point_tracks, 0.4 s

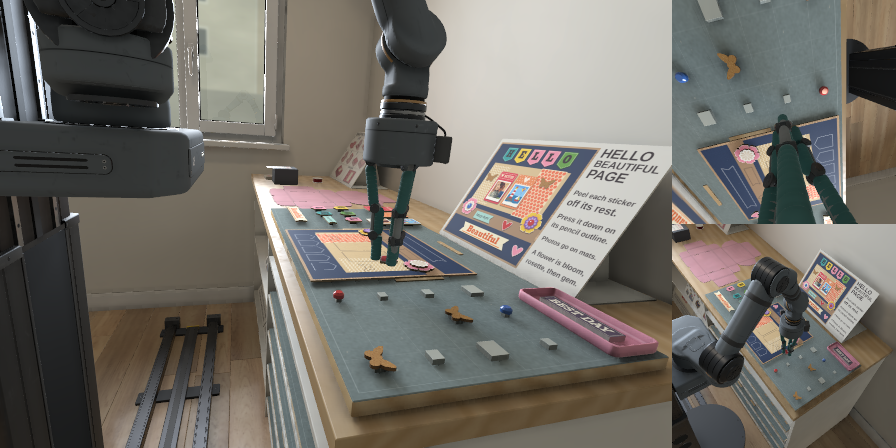R 79 45 554, -7 97 25, -71 13 -69, 19. Base. Camera 251, 7 -97 -25
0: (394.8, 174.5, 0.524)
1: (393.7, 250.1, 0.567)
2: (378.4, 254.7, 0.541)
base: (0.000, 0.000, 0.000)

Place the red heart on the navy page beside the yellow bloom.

0: (396.7, 168.8, 0.619)
1: (387.6, 232.9, 0.665)
2: (391.2, 238.2, 0.632)
